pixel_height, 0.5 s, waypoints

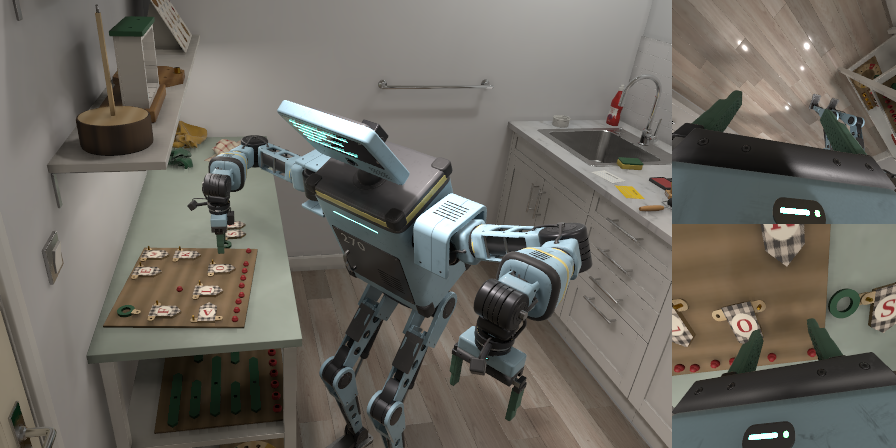R -337 912 1566, 0 100 1, -12 -1 99, 63. L 302 764 780, 0 100 0, -71 0 71, 110. Base. Camera 977, 2 47 88, 100 -4 0

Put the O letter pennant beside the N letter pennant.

R218258050500502500500 L481394214
